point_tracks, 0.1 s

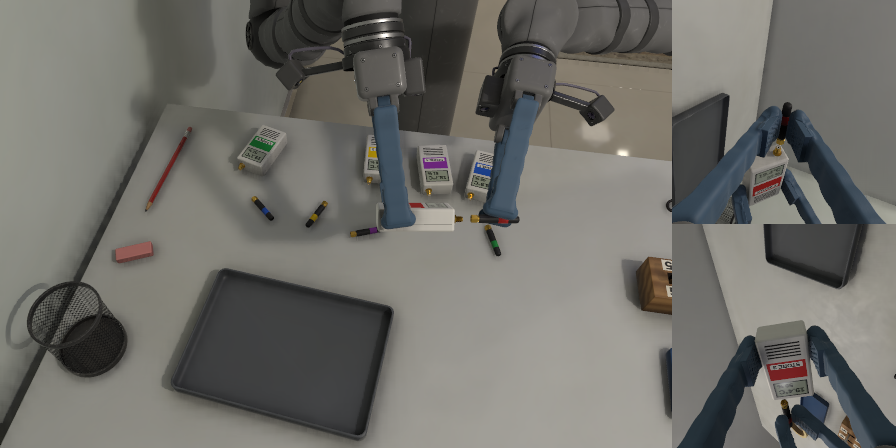R 64 -17 613, 14 97 18, 3 -19 98, 44. L 172 -15 602, -27 91 -31, -3 -33 -94, 6. Camera 680, -1 -57 -82
0: (379.8, 94.3, 0.591)
1: (396.4, 212.1, 0.581)
2: (392.4, 202.8, 0.644)
10: (516.7, 112.0, 0.639)
11: (500.8, 204.2, 0.589)
12: (494.8, 213.0, 0.614)

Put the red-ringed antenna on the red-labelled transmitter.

0: (379.8, 93.8, 0.591)
1: (396.1, 210.8, 0.586)
2: (392.8, 203.2, 0.638)
10: (509.8, 110.6, 0.639)
11: (494.3, 202.9, 0.589)
12: (488.6, 211.9, 0.615)
